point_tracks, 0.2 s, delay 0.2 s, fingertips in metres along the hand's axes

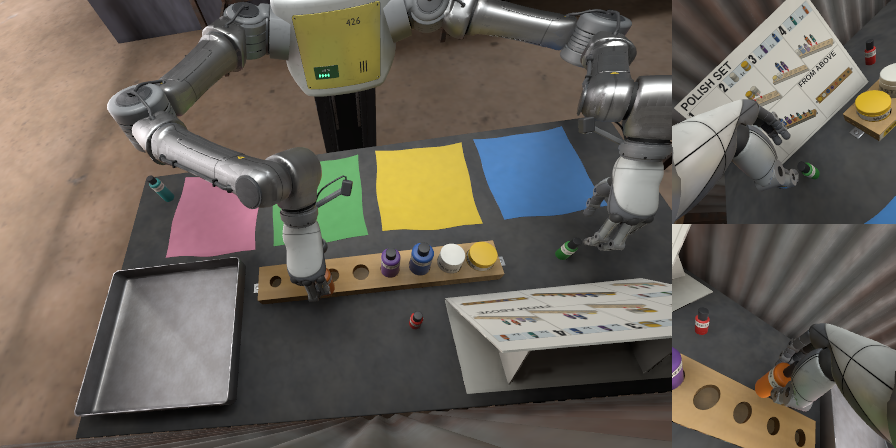R -30 109 664, 12 49 86, 0 87 -49, 28, tips 15 26 134, 26 71 136, 7 69 135, -11 47 60. L 499 3 639, 12 48 87, 14 -87 47, 49, tips 13 -18 134, 26 -83 136, 7 -83 135, -11 -44 71. Base. Camera 759, -12 -49 -86
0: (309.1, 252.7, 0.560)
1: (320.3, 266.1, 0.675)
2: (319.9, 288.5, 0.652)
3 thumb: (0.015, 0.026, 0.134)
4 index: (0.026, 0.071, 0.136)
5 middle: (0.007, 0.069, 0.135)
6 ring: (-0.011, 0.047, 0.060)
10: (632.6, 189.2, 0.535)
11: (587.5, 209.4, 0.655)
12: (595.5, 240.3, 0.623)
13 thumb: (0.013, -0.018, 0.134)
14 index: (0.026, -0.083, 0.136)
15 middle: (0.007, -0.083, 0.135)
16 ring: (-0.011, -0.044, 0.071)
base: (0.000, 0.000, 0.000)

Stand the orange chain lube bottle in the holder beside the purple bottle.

0: (338.7, 234.5, 0.568)
1: (344.7, 253.8, 0.680)
2: (345.8, 268.7, 0.664)
3 thumb: (0.016, 0.044, 0.130)
4 index: (0.024, 0.060, 0.133)
5 middle: (0.007, 0.062, 0.132)
6 ring: (-0.011, 0.046, 0.061)
10: (615.1, 207.9, 0.586)
11: (576.9, 224.8, 0.704)
12: (583.1, 251.3, 0.675)
13 thumb: (0.013, -0.025, 0.134)
14 index: (0.025, -0.079, 0.136)
15 middle: (0.007, -0.080, 0.135)
16 ring: (-0.011, -0.044, 0.070)
